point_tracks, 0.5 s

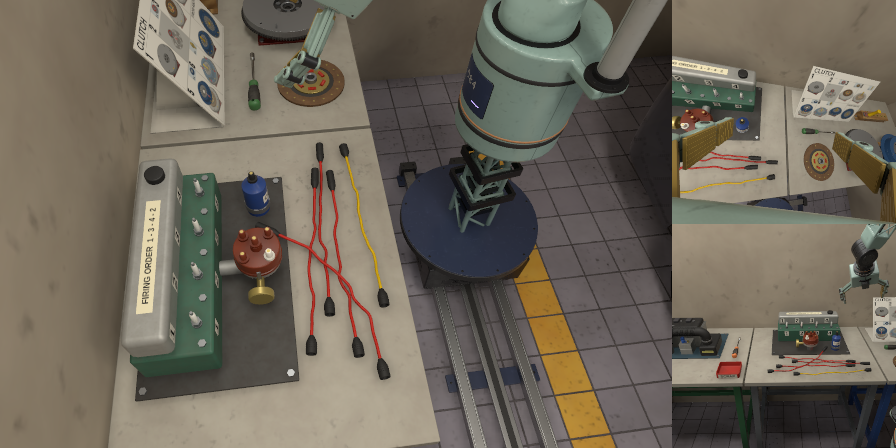R -92 -335 923, -54 27 80, 3 -94 33, 176. Base. Camera 991, 0 -54 -84
0: (318.2, -3.1, 0.827)
1: (280.8, 84.2, 0.890)
2: (287.3, -4.8, 0.955)
base: (0.000, 0.000, 0.000)

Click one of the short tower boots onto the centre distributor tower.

0: (317.6, -3.0, 0.828)
1: (280.5, 84.5, 0.890)
2: (286.8, -4.2, 0.956)
base: (-0.004, -0.021, 0.058)
